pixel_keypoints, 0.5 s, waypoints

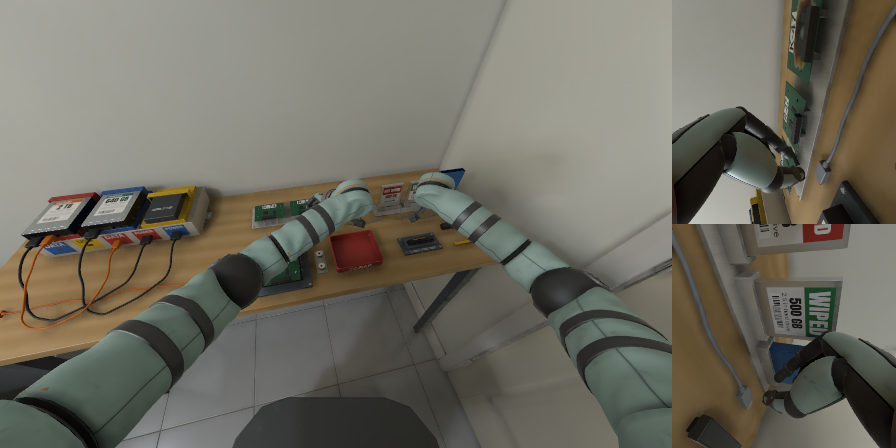R 324 -64 691, 65 45 61, -7 -76 64, 6, tips 13 26 104, 13 52 105, 5 37 63. L -85 -21 654, -65 58 49, 20 75 -63, 5, tips 12 -26 105, 13 -52 106, 5 -36 62. Base. Head 0 40. Camera 1348, 0 -67 -74

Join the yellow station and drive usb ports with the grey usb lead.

R587438509605475509602467508t500500500i500500500m500501500 L495451510470496505469484513t500501500i500500500m500500500 B500500500
